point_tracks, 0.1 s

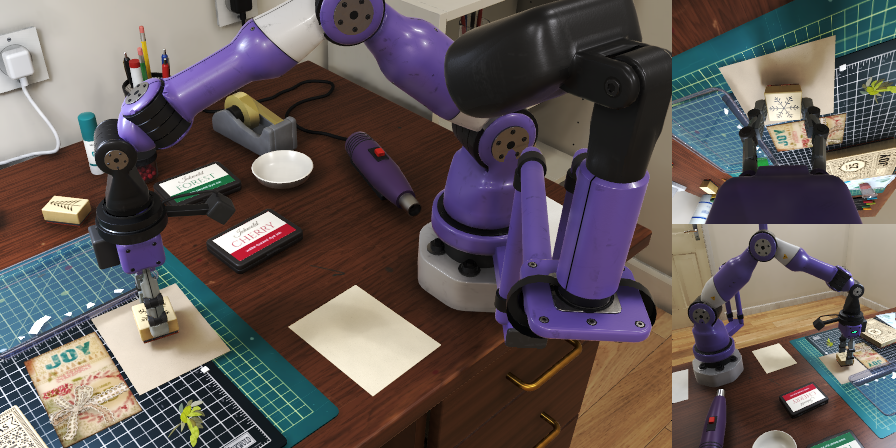R -203 95 810, 2 80 60, 42 54 -73, 41. Camera 600, -1 -80 -60
0: (131.7, 221.5, 0.738)
1: (145.6, 291.7, 0.832)
2: (158.4, 325.9, 0.788)

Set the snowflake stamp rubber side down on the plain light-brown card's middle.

0: (132.7, 225.8, 0.741)
1: (147.4, 297.9, 0.832)
2: (158.1, 326.6, 0.794)
